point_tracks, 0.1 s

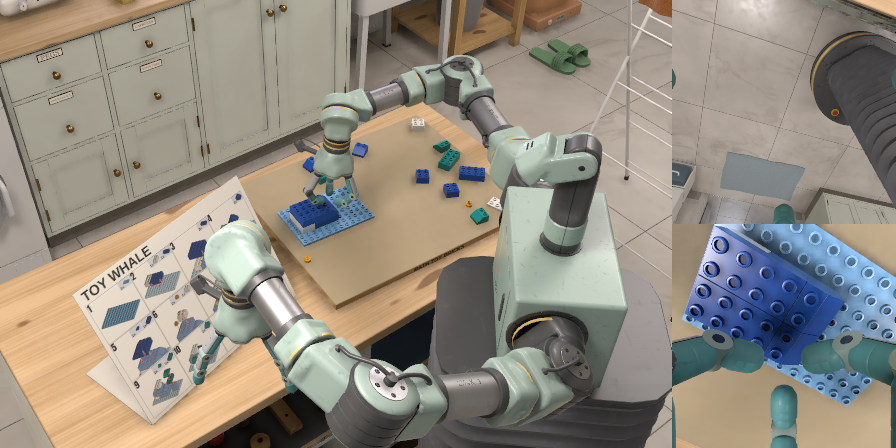R -16 -54 1939, -11 76 64, 85 -26 45, 27, tips 0 -23 133, 18 10 133, -18 11 133. L -135 211 1314, 0 73 68, 10 -68 73, 142, tips 0 82 147, 71 -41 147, -71 -41 147. Base. Camera 2253, 1 -73 -68
0: (333.7, 157.0, 1.862)
1: (319.4, 202.0, 1.928)
2: (336.9, 196.9, 1.949)
3: (0.000, -0.023, 0.133)
4: (0.018, 0.010, 0.133)
5: (-0.018, 0.011, 0.133)
10: (243.3, 307.5, 1.232)
11: (257.4, 318.7, 1.373)
12: (239.1, 401.6, 1.255)
13: (0.000, 0.082, 0.147)
14: (0.071, -0.041, 0.147)
15: (-0.071, -0.041, 0.147)
base: (0.000, 0.000, 0.000)

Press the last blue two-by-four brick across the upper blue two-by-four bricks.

0: (354.4, 152.1, 1.881)
1: (335.6, 197.0, 1.945)
2: (361.2, 190.7, 1.973)
3: (0.000, -0.032, 0.134)
4: (0.028, 0.016, 0.133)
5: (-0.027, 0.016, 0.133)
10: (243.6, 307.2, 1.232)
11: (257.6, 318.4, 1.373)
12: (239.4, 401.3, 1.255)
